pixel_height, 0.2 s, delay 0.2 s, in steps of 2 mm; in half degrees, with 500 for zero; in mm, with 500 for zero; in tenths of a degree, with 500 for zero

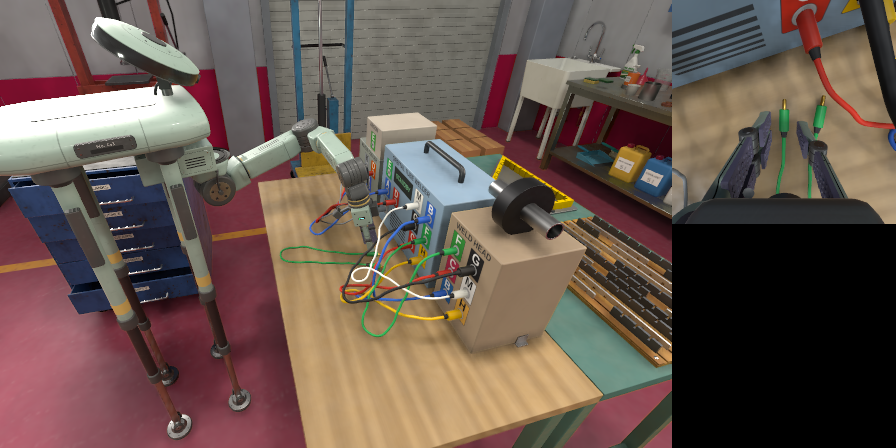R 108 674 871, 26 97 -1, -5 0 -100, 33. Base. Camera 1549, 0 57 82, 100 0 0

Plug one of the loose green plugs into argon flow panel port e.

R369243434500500500500 B500500500
